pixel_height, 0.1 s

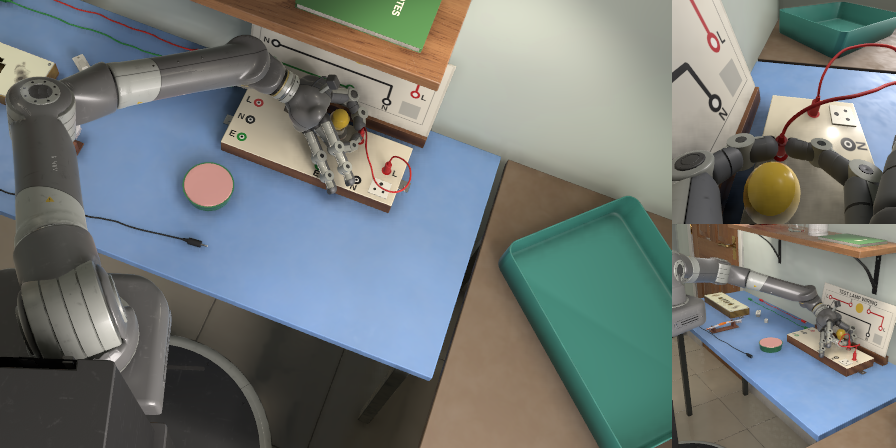R 199 1347 822, 84 49 -23, -26 0 -96, 6, tips 0 -19 157, 30 125 157, 0 11 160, -30 126 156. Base. Camera 1410, 10 90 42, 99 -11 0

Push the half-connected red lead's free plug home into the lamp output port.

R360135061500500500494t500513492i500500500m500478485r500499501 B500500500
